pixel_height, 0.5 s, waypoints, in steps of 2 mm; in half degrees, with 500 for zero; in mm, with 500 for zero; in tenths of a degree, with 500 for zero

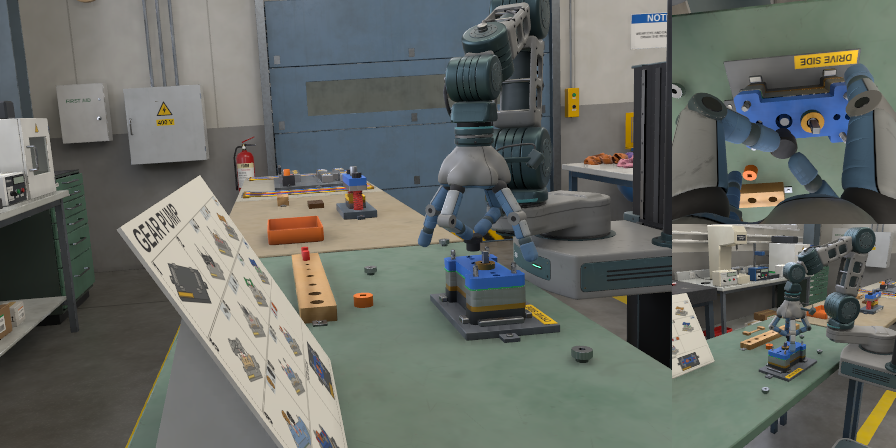R 208 215 1047, -3 100 0, -70 -2 -71, 20, tips 0 -19 128, 98 0 156, 0 20 128, -97 0 156. Base. Camera 1177, -1 16 99, 100 6 0

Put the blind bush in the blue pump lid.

R477251475500500499486t500505496i499500500m500491492r500500500 B500500500
